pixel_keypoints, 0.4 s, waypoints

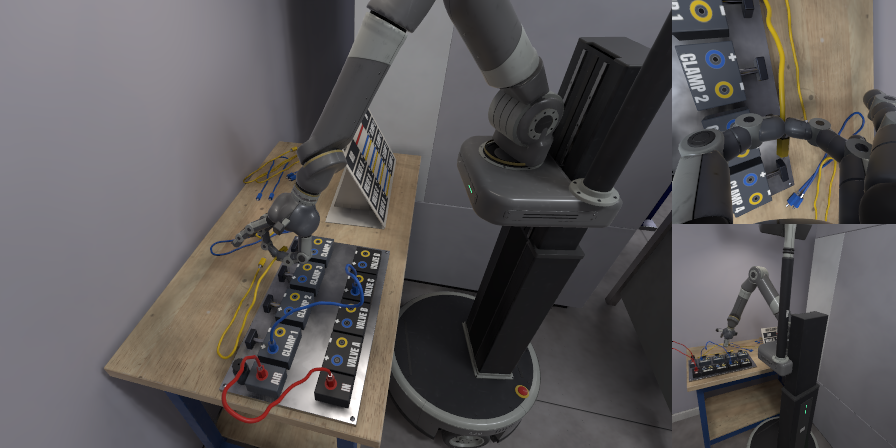R -143 78 861, -41 76 50, -84 -53 13, 0, tips 0 -11 159, 30 95 176, 0 10 161, -30 94 177. Base. Camera 747, -2 -76 -65

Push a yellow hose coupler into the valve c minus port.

R498479542482551489472543489t500518487i500500501m500472480r500499500 B500500500
